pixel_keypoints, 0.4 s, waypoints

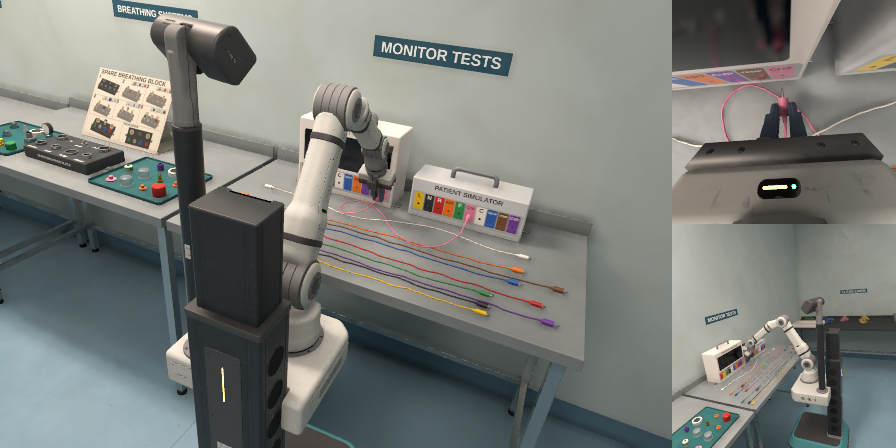R 141 -89 1617, 11 63 77, 90 26 -35, 13. Base. Camera 1557, 7 -88 -47

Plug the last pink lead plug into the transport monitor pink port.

R541418508540456506546457509 B500500500
